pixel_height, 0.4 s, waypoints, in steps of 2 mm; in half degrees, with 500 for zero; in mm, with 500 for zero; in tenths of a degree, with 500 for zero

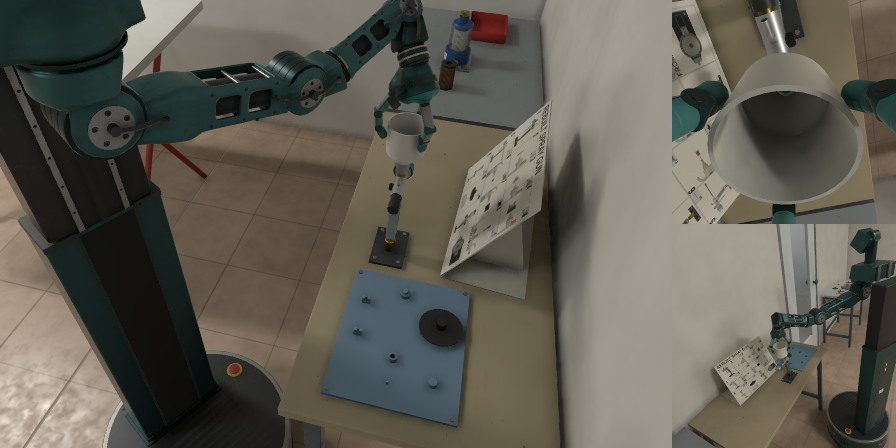R 166 638 924, 1 100 0, -47 0 88, 84, tips 0 -50 153, 44 26 153, -43 25 153. Base. Camera 1735, 1 70 71, 100 -2 0

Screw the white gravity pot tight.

R407132549500432500505t500498500i502501500m498501500 B500500500
